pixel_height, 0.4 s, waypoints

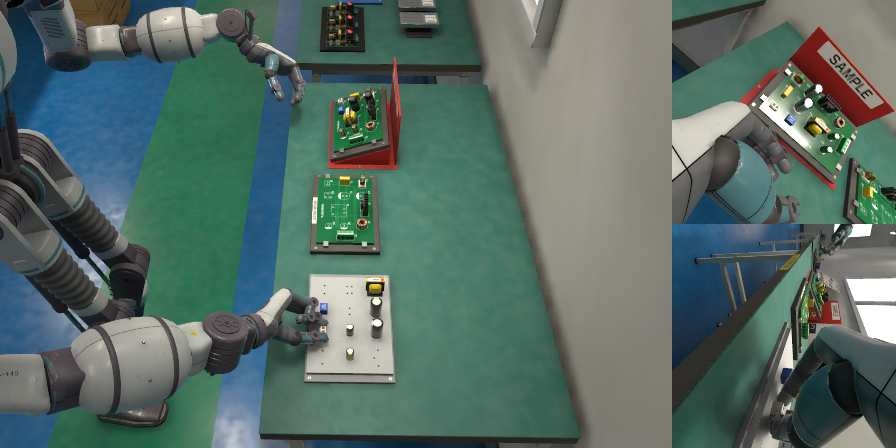R -25 1088 732, 82 57 3, 0 -6 100, 4, tips 21 39 153, 24 73 155, 9 54 89. L -125 1021 1445, 24 41 -88, -79 -44 -42, 30, tips 22 -33 153, 30 -83 154, 6 -83 154. Base. Camera 1122, 1 73 69, 100 -1 0

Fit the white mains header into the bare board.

R319321052500500500496t501509498i501491497m500500494 L287095101500500500501t500501500i500500500m500500500 B500500500
